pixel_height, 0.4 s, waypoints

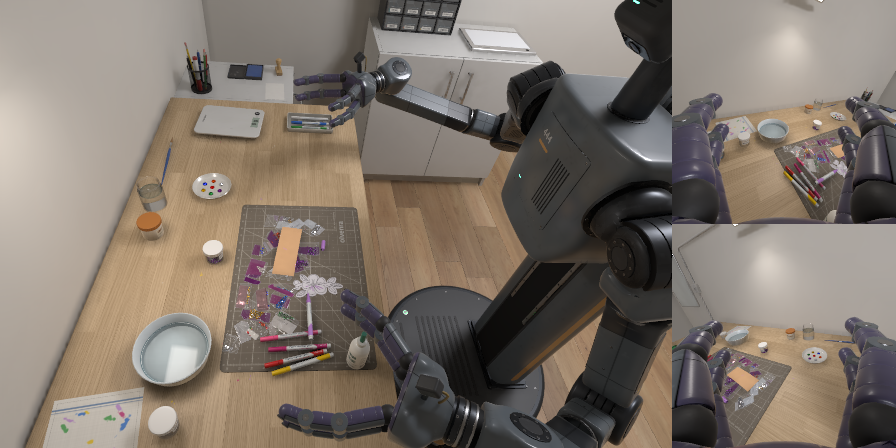R 1 557 930, -84 7 -55, -53 13 84, 151, tips 22 -87 176, 22 87 176, -22 87 176, -22 -87 176. L 34 531 228, -90 7 44, 43 -10 90, 151, tips 22 88 176, 22 -88 176, -22 -88 176, -22 88 176. Camera 834, 7 74 67, 100 -10 0

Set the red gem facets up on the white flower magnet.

R312102272502500498487t500511500i500489500m500489500r500511500
